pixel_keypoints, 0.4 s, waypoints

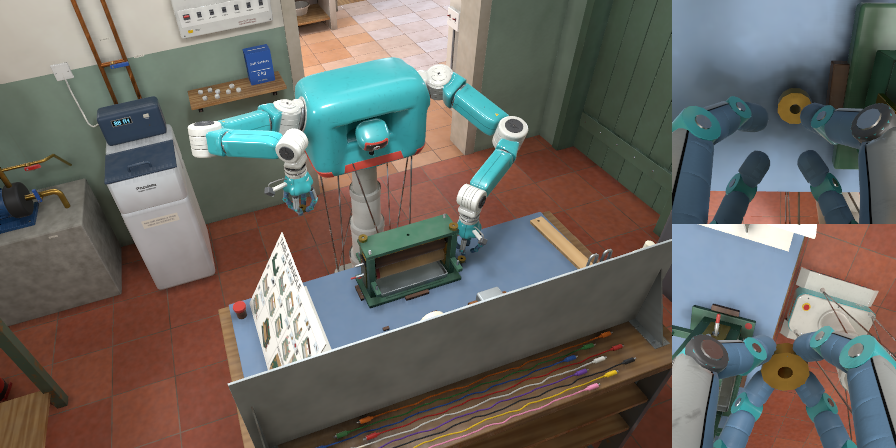R -99 -46 1459, 7 73 68, 18 -68 71, 20, tips 0 -16 123, 17 0 123, 0 18 123, -17 0 123. L 426 78 1669, 9 73 67, -44 63 -63, 31, tips 0 22 123, 22 0 123, 0 -22 123, -22 0 123. Base. Camera 1292, -8 -73 -67

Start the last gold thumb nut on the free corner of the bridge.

R460425500464478504465470496t500517491i477500486m500475485r523500486 L627512521621559518627541522t500499499i501500500m500500500r500500500 B500500500
